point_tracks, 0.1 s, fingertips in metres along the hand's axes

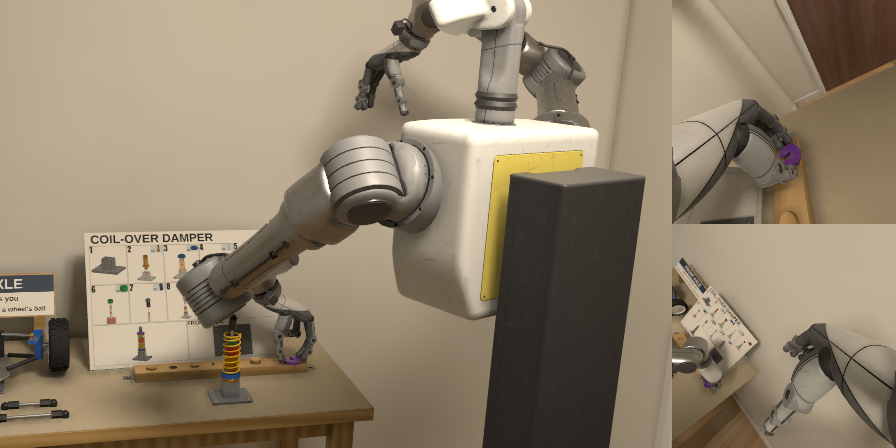R 94 -245 1869, -6 98 21, -65 -20 74, 104, tips 9 -10 133, 25 112 135, 7 113 135, -11 113 131. L -94 285 1955, -7 98 21, -83 6 -56, 32, tips 14 -25 134, 25 -74 136, 7 -72 135, -11 -43 70. Base. Camera 734, 6 -98 -21
0: (384.3, 46.9, 1.844)
1: (400.8, 108.6, 1.824)
2: (360.2, 102.5, 1.915)
3 thumb: (0.009, -0.010, 0.133)
4 index: (0.025, 0.112, 0.135)
5 middle: (0.007, 0.113, 0.135)
6 ring: (-0.011, 0.113, 0.131)
10: (295.1, 301.1, 1.930)
11: (281.5, 355.5, 1.941)
12: (302.0, 352.1, 1.970)
13 thumb: (0.014, -0.025, 0.134)
14 index: (0.025, -0.074, 0.136)
15 middle: (0.007, -0.072, 0.135)
16 ring: (-0.011, -0.043, 0.070)
base: (0.000, 0.000, 0.000)

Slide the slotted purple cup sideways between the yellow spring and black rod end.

0: (384.1, 46.8, 1.844)
1: (400.7, 108.6, 1.824)
2: (360.1, 102.5, 1.915)
10: (300.6, 301.5, 1.930)
11: (288.5, 356.4, 1.939)
12: (306.0, 352.0, 1.973)
13 thumb: (0.014, -0.026, 0.134)
14 index: (0.025, -0.073, 0.136)
